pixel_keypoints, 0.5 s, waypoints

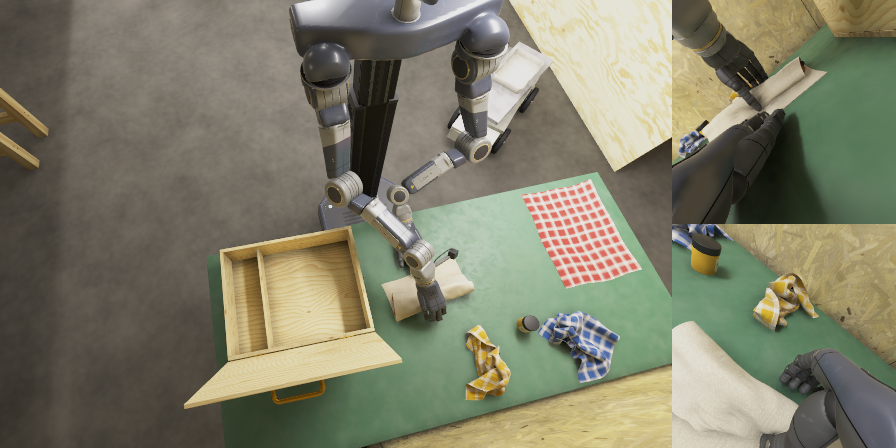R 315 254 1183, 11 37 92, 37 85 -38, 62, tips 15 8 125, 21 85 125, 4 85 125, -13 85 121, -28 88 109. L 253 119 1310, 13 64 76, -28 -71 65, 31, tips 55 -103 75, 27 -145 96, 4 -155 100, -18 -145 97, -40 -123 85. Base. Camera 2060, 0 -39 -92

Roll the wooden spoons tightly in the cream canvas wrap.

R600604500588595502602634498t500500500i500500500m500500500 L569518503565542500570555506t500500500i500502502m500503504r500500500l500500500
